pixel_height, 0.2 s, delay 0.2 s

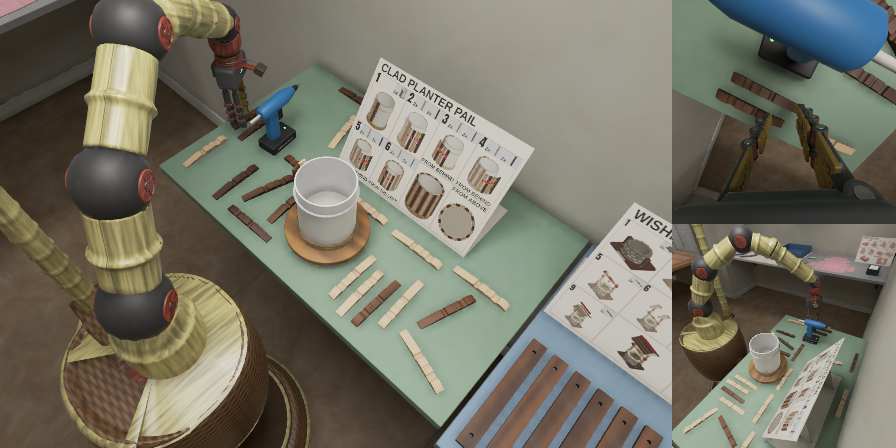R -260 931 981, 0 100 0, -22 0 -97, 40. Base. Camera 1001, 0 83 55, 100 0 0

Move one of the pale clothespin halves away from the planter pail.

R224119076500601500500
